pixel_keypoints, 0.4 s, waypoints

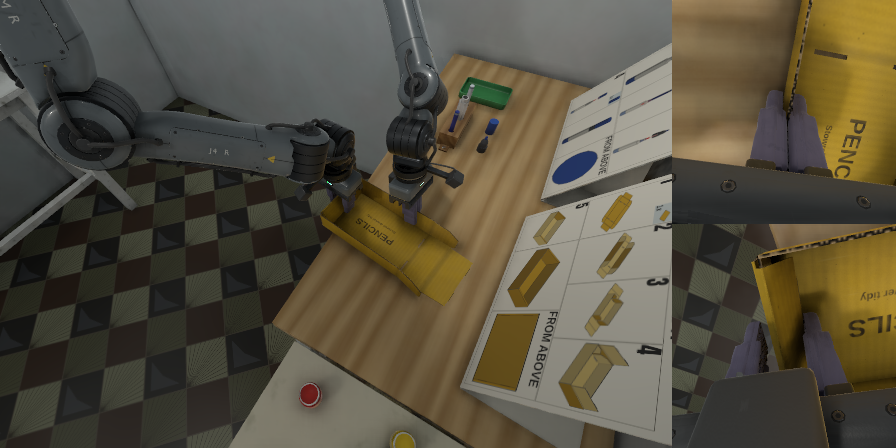R 15 -53 775, 11 46 88, 77 53 -37, 33. L 174 -18 736, 19 67 71, -64 64 -43, 5. Base. Camera 1445, -4 -54 -84

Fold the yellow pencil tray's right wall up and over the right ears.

R503416507498459499512474502 L573426500573491502577483498 B500500500
